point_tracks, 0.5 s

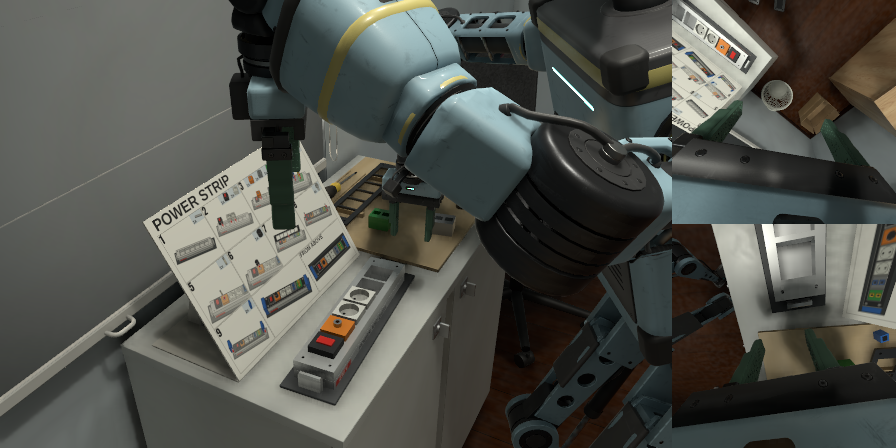R 148 15 1263, 2 86 51, -94 -17 31, 57. L -49 -38 645, 2 86 51, 1 51 -86, 110. Base. Camera 753, -2 -86 -51
0: (413.0, 175.5, 1.202)
1: (429.4, 233.7, 1.251)
2: (391.4, 227.1, 1.275)
10: (278.1, 67.8, 0.583)
11: (282.2, 218.0, 0.589)
12: (289.8, 157.6, 0.700)
base: (0.000, 0.000, 0.000)

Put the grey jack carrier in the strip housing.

0: (439.7, 151.9, 1.290)
1: (455.4, 207.0, 1.339)
2: (417.3, 201.5, 1.363)
10: (278.3, 67.2, 0.583)
11: (282.3, 217.5, 0.589)
12: (289.8, 157.3, 0.700)
